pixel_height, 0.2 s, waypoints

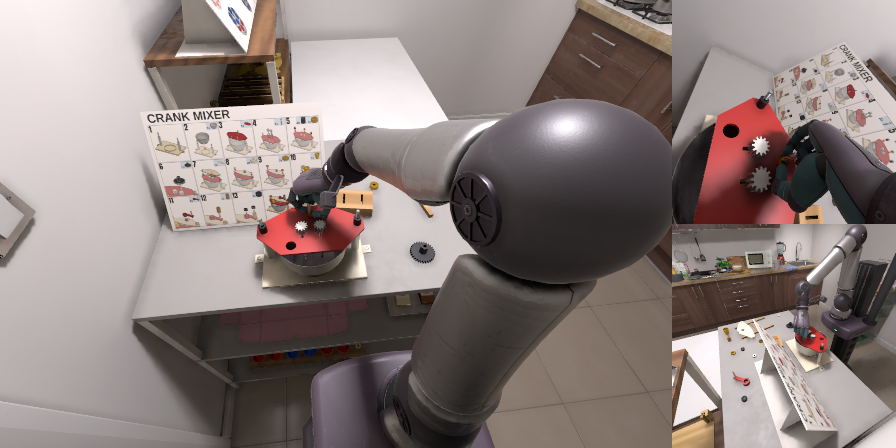R -57 514 436, 0 100 0, -92 0 40, 5, tips 19 32 106, 18 60 108, 6 45 62, -10 43 56, -22 42 51. Base. Camera 633, 0 78 62, 100 0 0

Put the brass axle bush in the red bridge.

R310215112500500500495t500503499i501495498m500499501r500500500l501499501
